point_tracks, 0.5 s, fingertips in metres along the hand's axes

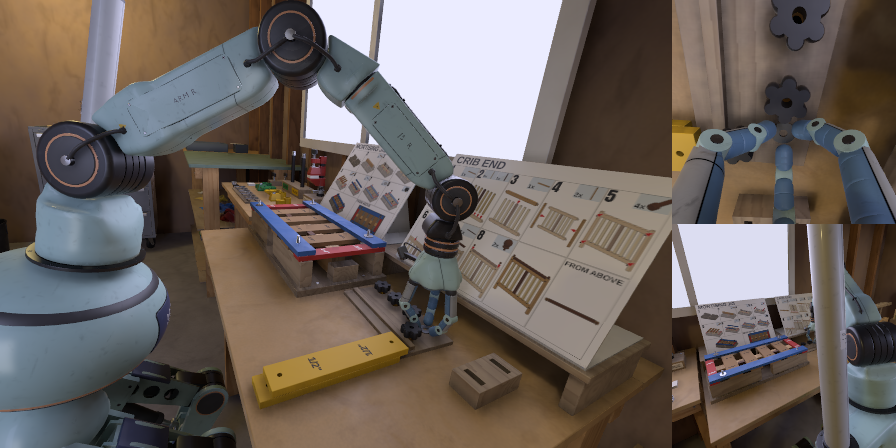R 176 194 588, -8 96 28, 100 7 4, 19, tips 0 -17 147, 15 9 147, -15 9 147. Base. Camera 340, 8 -96 -28
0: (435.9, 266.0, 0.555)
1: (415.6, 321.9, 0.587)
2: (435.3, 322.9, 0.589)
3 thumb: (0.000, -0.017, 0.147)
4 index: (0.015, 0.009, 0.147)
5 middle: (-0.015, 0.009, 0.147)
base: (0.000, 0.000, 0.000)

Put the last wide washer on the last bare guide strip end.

0: (435.7, 266.8, 0.555)
1: (420.1, 322.8, 0.588)
2: (430.2, 323.3, 0.589)
3 thumb: (0.000, -0.009, 0.147)
4 index: (0.010, 0.006, 0.146)
5 middle: (-0.008, 0.004, 0.147)
